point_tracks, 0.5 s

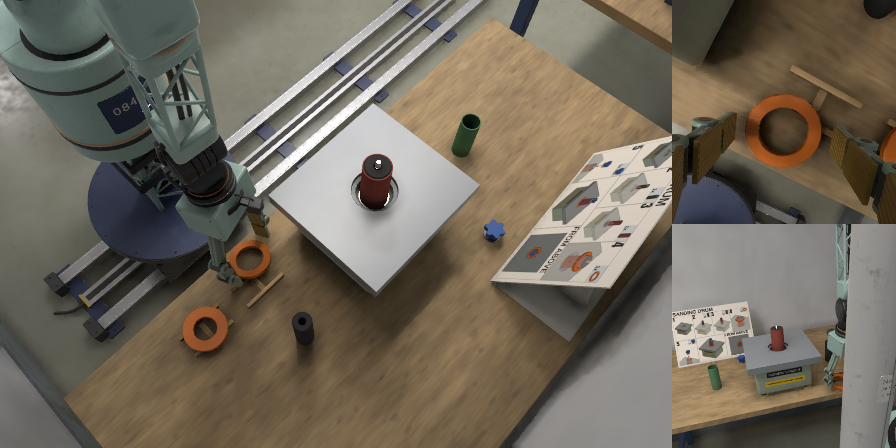R -184 61 1152, 12 53 84, -41 80 -44, 110. Camera 1113, 0 -42 -91
0: (229.7, 221.9, 1.051)
1: (260.7, 227.3, 1.180)
2: (230.8, 278.9, 1.123)

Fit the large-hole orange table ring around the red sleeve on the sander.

0: (230.3, 223.5, 1.056)
1: (261.2, 228.8, 1.185)
2: (231.5, 280.2, 1.128)
